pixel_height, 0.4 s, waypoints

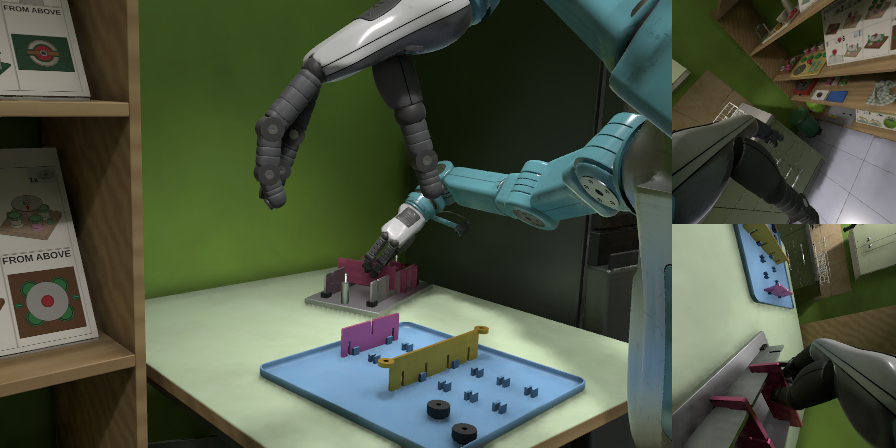R 87 337 1346, -48 85 19, -49 -8 -87, 0, tips 15 41 125, 21 55 125, 5 55 125. L 15 63 493, 1 100 0, 95 -1 31, 96, tips 15 12 123, 21 -106 124, 4 -106 125. Base. Camera 400, 1 18 98, 100 -3 0

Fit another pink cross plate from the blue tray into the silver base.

R374273053t501513495i499492497m500495498 B500500500
